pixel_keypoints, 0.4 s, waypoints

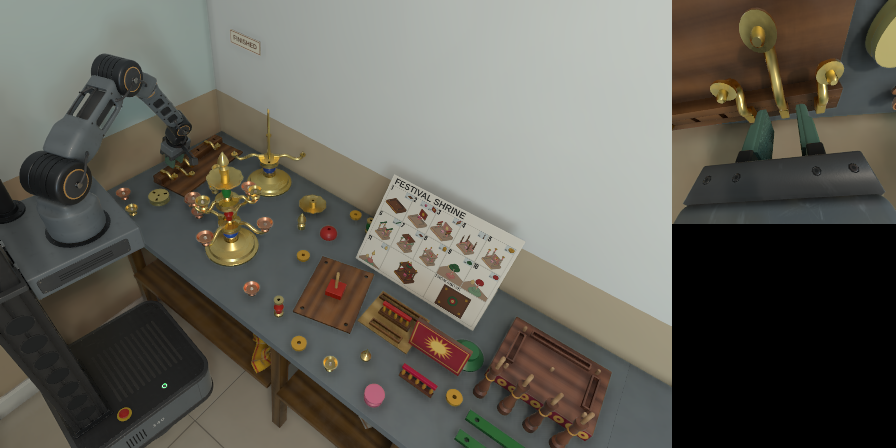R -604 -237 1645, -35 56 76, -49 58 -65, 30. Base. Camera 1879, 9 -71 -70

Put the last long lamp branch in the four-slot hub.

R342379511344407511334417511
